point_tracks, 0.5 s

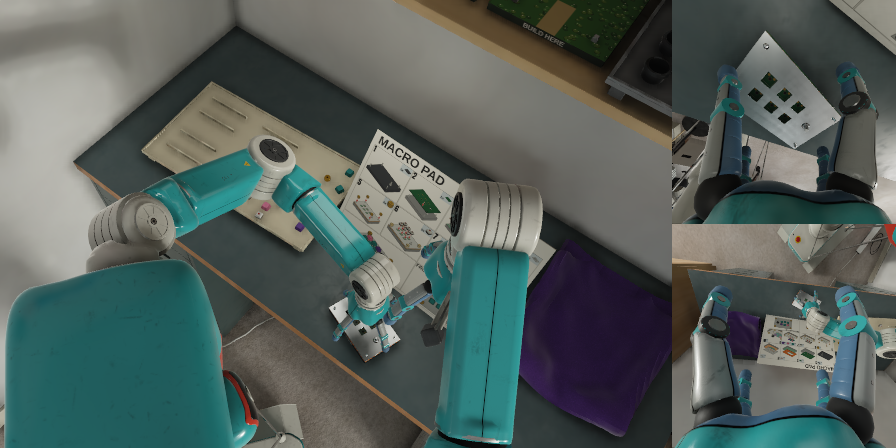R 136 98 736, -4 48 88, -26 -85 46, 126, tips 0 -73 123, 72 0 123, 0 72 123, -72 0 123. L 61 198 1254, -3 47 88, 84 -47 28, 126, tips 0 73 123, 69 0 126, 0 -73 123, -74 0 123. Base. Camera 1245, 4 -48 -88
0: (469.3, 261.3, 0.631)
1: (467.2, 359.9, 0.703)
2: (426.5, 250.8, 0.769)
3: (0.000, -0.073, 0.123)
4: (0.072, 0.000, 0.123)
5: (0.000, 0.072, 0.123)
6: (-0.072, 0.000, 0.123)
10: (369.1, 296.6, 1.148)
11: (392.6, 300.0, 1.275)
12: (334.8, 335.7, 1.233)
13: (0.000, 0.073, 0.123)
14: (0.069, 0.000, 0.126)
15: (0.000, -0.073, 0.123)
16: (-0.074, 0.000, 0.123)
base: (0.000, 0.000, 0.000)

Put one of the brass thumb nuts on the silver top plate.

0: (469.4, 261.3, 0.631)
1: (467.3, 359.9, 0.703)
2: (426.6, 250.8, 0.769)
10: (359.1, 281.2, 1.131)
11: (377.0, 287.2, 1.256)
12: (331.9, 321.0, 1.217)
13: (0.000, 0.057, 0.124)
14: (0.056, 0.000, 0.123)
15: (0.000, -0.054, 0.124)
16: (-0.054, 0.000, 0.124)
